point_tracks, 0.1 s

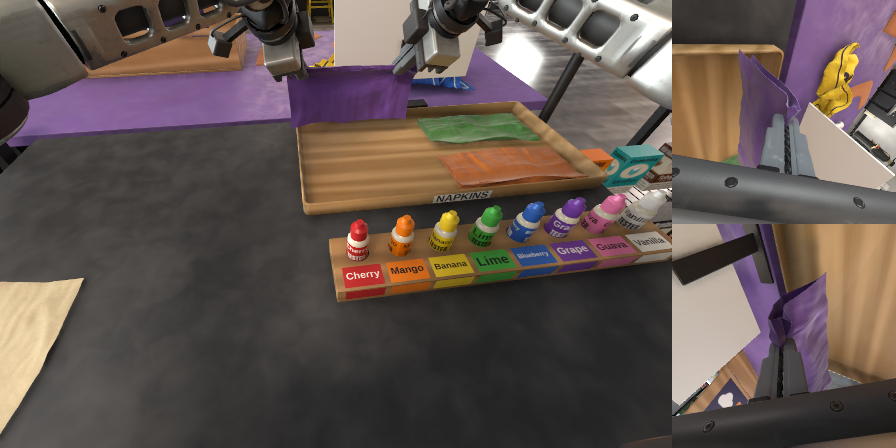R 120 -296 537, -34 6 94, 11 99 -2, 2. L -63 -278 520, 17 1 99, -10 -99 2, 3. Base. Head -8 48. Camera 366, 0 -67 -74
0: (444.0, 17.6, 0.425)
1: (398.5, 58.7, 0.538)
2: (399.9, 70.3, 0.537)
10: (275.1, 23.1, 0.401)
11: (299.4, 62.9, 0.520)
12: (300.7, 75.2, 0.519)
base: (0.000, 0.000, 0.000)
head: (-0.138, 0.837)

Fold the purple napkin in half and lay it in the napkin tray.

0: (451.9, 23.2, 0.439)
1: (406.0, 59.3, 0.551)
2: (406.9, 69.8, 0.552)
10: (289.6, 28.2, 0.415)
11: (309.7, 61.9, 0.533)
12: (311.0, 75.9, 0.533)
head: (-0.141, 0.835)
